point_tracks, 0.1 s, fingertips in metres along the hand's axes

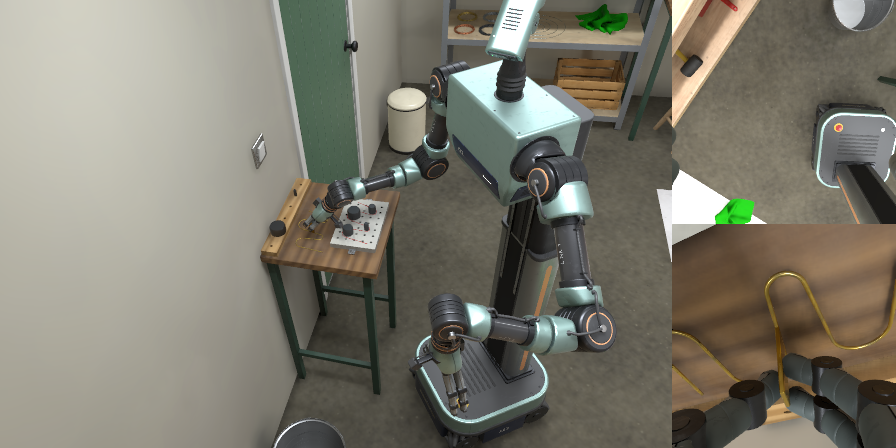R -89 0 1916, -44 42 80, -55 58 -60, 0, tips 0 -8 145, 12 6 146, -12 7 146. L 237 346 1200, 10 71 70, -34 -64 69, 126, tips 0 75 145, 12 -74 147, -12 -74 147. Base. Camera 1376, -9 -71 -70
0: (324.4, 208.2, 1.821)
1: (311.7, 221.3, 1.922)
2: (308.4, 224.6, 1.910)
3 thumb: (0.000, -0.008, 0.145)
4 index: (0.012, 0.006, 0.146)
5 middle: (-0.012, 0.007, 0.146)
10: (443.9, 348.8, 1.116)
11: (426.6, 351.8, 1.251)
12: (457.6, 406.8, 1.150)
13 thumb: (0.000, 0.075, 0.145)
14 index: (0.012, -0.074, 0.147)
15 middle: (-0.012, -0.074, 0.147)
base: (0.000, 0.000, 0.000)

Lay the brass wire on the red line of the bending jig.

0: (323.5, 202.3, 1.802)
1: (310.7, 215.8, 1.903)
2: (307.4, 219.1, 1.891)
3 thumb: (0.000, 0.000, 0.142)
4 index: (0.012, 0.000, 0.144)
5 middle: (-0.012, 0.002, 0.144)
10: (444.2, 348.7, 1.116)
11: (426.8, 351.8, 1.251)
12: (457.8, 406.8, 1.149)
